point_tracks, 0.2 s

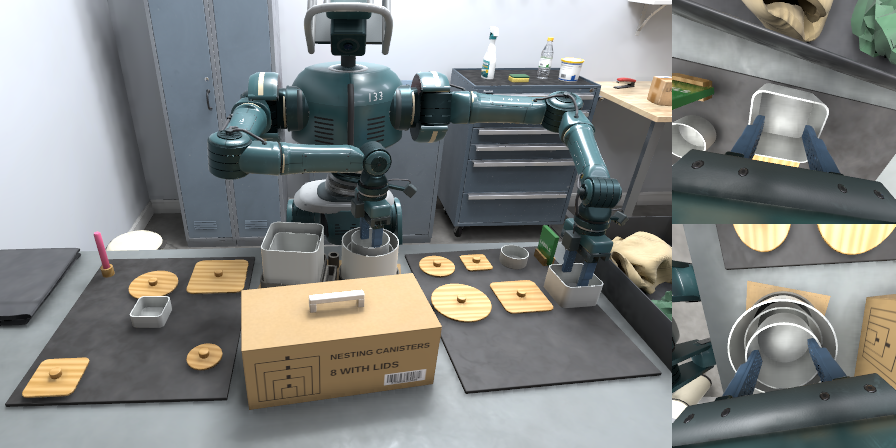R 80 42 1102, -1 87 49, 29 47 -83, 64. L 547 117 1072, 0 87 49, 12 49 -87, 53. Base. Camera 696, 0 -87 -49
0: (371.5, 194.9, 1.044)
1: (363.1, 232.1, 1.137)
2: (375.7, 250.1, 1.067)
10: (587.9, 228.7, 1.013)
11: (583.1, 283.7, 1.041)
12: (565.3, 265.0, 1.104)
base: (0.000, 0.000, 0.000)

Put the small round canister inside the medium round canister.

0: (370.7, 209.6, 1.062)
1: (362.5, 244.9, 1.156)
2: (375.1, 263.8, 1.085)
10: (586.9, 231.9, 1.017)
11: (582.2, 286.5, 1.045)
12: (564.4, 267.8, 1.108)
